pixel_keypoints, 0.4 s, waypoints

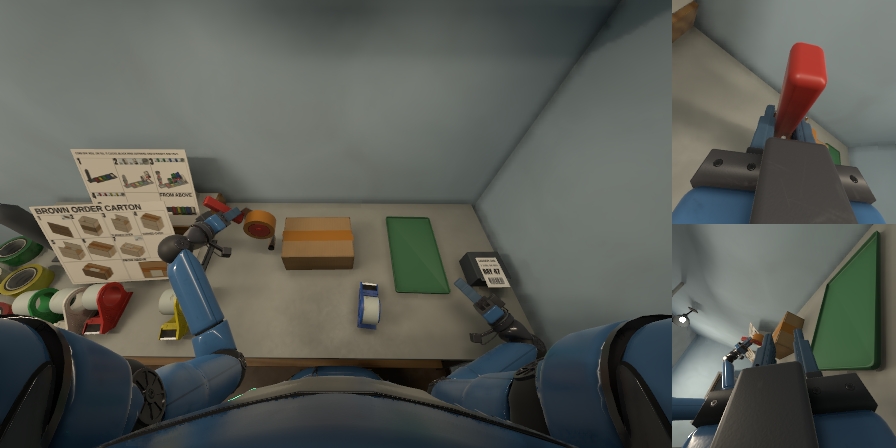R 395 189 713, -61 -67 43, 43 17 88, 28. L -352 -34 765, 26 -44 86, 79 -41 -45, 26. Base. Head 0 52. Camera 814, 0 -61 -79

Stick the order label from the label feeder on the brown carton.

R675658486650598504646602502 L371508499399481506395485491 B500500500
